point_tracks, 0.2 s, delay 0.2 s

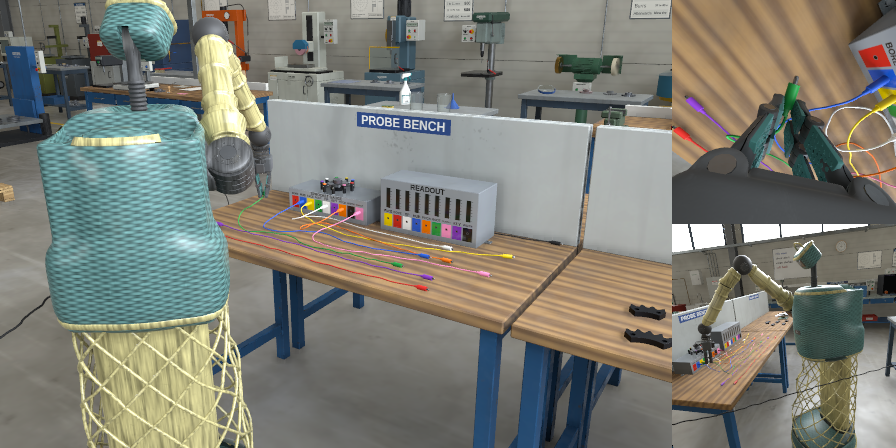R -287 -128 2447, 2 92 40, 100 -1 -3, 13. Base. Camera 774, -2 -95 -32
0: (260.7, 161.6, 2.400)
1: (258.5, 190.7, 2.448)
2: (266.8, 190.6, 2.447)
base: (0.000, 0.000, 0.000)

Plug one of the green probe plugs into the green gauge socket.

0: (283.8, 162.1, 2.392)
1: (283.8, 191.1, 2.442)
2: (288.5, 191.5, 2.435)
